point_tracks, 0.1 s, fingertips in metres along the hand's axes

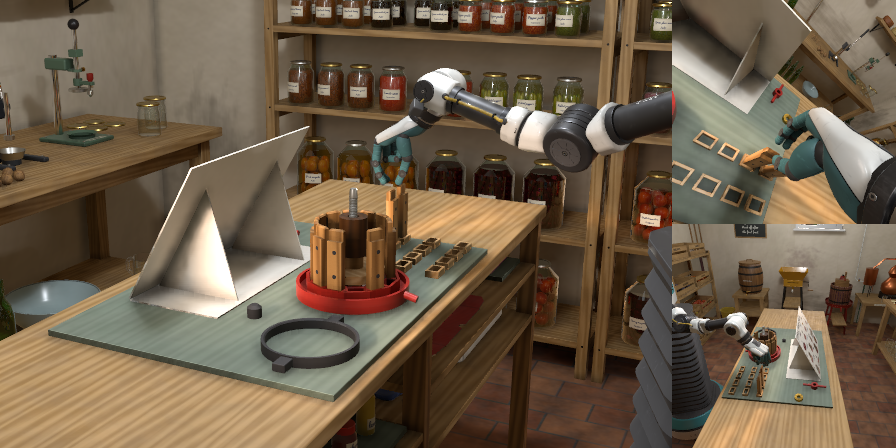R 117 -96 1941, 0 96 30, -89 -13 43, 16, tips 16 31 124, 24 62 125, 7 62 125, -10 40 66, -21 39 59. Base. Camera 639, 0 -96 -29
0: (391.9, 120.6, 1.906)
1: (398.7, 178.1, 1.934)
2: (383.1, 176.2, 1.949)
3 thumb: (0.016, 0.031, 0.124)
4 index: (0.024, 0.062, 0.125)
5 middle: (0.007, 0.062, 0.125)
6 ring: (-0.010, 0.040, 0.066)
7 little: (-0.021, 0.039, 0.059)
base: (0.000, 0.000, 0.000)

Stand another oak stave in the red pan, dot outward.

0: (391.8, 121.6, 1.906)
1: (398.7, 179.2, 1.934)
2: (383.0, 177.3, 1.949)
4 index: (0.024, 0.062, 0.126)
5 middle: (0.007, 0.062, 0.126)
6 ring: (-0.010, 0.040, 0.065)
